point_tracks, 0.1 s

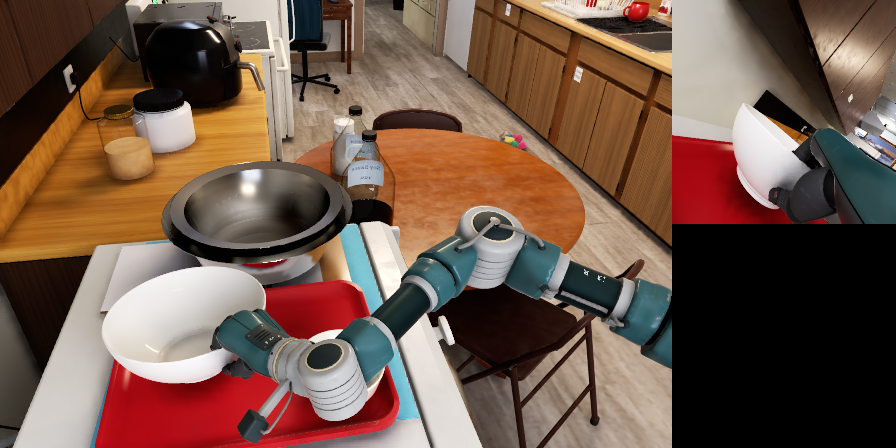R -164 199 771, -44 47 76, -62 -78 12, 0, tips 17 34 125, 20 48 124, 4 48 123, -13 47 121, -27 56 108. Camera 1677, -1 -84 -55
0: (248.9, 333.7, 0.679)
1: (226.9, 364.5, 0.770)
2: (218.8, 353.5, 0.772)
3: (0.017, 0.034, 0.125)
4: (0.020, 0.048, 0.124)
5: (0.004, 0.048, 0.123)
6: (-0.013, 0.047, 0.121)
7: (-0.027, 0.056, 0.108)

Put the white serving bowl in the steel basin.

0: (250.1, 334.4, 0.677)
1: (226.6, 363.4, 0.768)
2: (218.6, 352.3, 0.770)
3: (0.019, 0.074, 0.104)
4: (0.019, 0.034, 0.118)
5: (0.004, 0.046, 0.122)
6: (-0.012, 0.044, 0.119)
